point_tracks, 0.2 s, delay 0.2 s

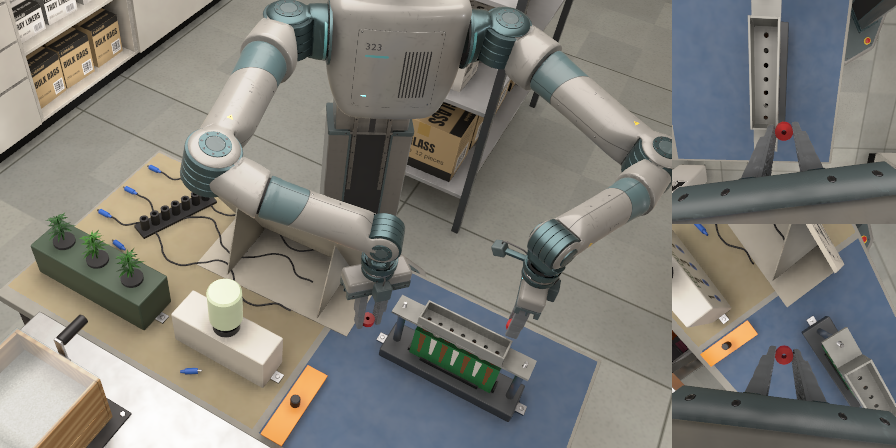R 66 197 1487, -8 67 74, 95 -18 26, 29. L 365 206 1466, -8 66 75, 33 -69 64, 29. Base. Camera 1414, 7 -67 -74
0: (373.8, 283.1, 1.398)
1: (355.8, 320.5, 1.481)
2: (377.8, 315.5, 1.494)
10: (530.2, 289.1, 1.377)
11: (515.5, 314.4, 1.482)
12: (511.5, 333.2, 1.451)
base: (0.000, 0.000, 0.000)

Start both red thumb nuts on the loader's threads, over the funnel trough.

0: (412.0, 259.8, 1.426)
1: (399.4, 297.3, 1.511)
2: (407.2, 293.9, 1.519)
10: (546.9, 319.9, 1.356)
11: (529.6, 345.6, 1.458)
12: (529.8, 362.0, 1.432)
